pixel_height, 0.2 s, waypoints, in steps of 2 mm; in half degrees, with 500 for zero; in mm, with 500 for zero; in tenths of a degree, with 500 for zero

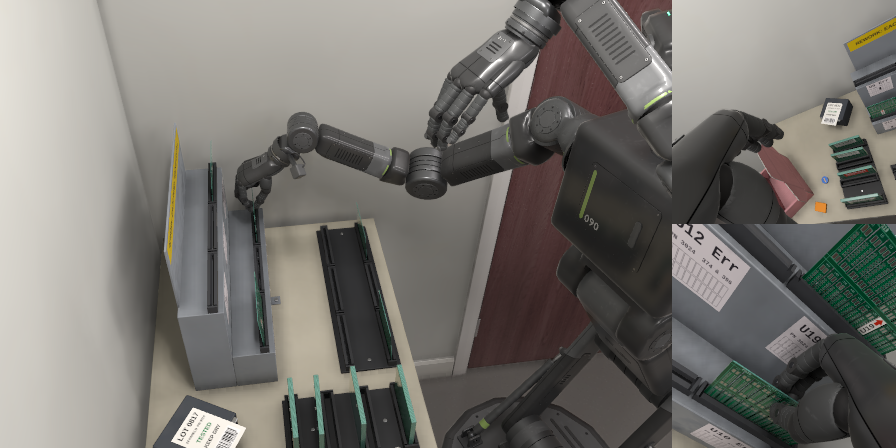R -191 979 1156, -10 99 3, -98 -9 -15, 0, tips 14 42 124, 24 53 125, 5 53 125, -10 43 56, -22 42 51. L 188 508 776, 0 100 0, 91 0 42, 96, tips 15 12 123, 21 -106 124, 4 -106 125, -13 -107 122, -28 -104 102. Base. Camera 1960, 0 67 74, 100 0 0

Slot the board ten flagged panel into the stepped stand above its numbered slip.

R253204488496500499500t502515494i498491496m500492496r500500500l501499501 L467123726500500500500 B500500500
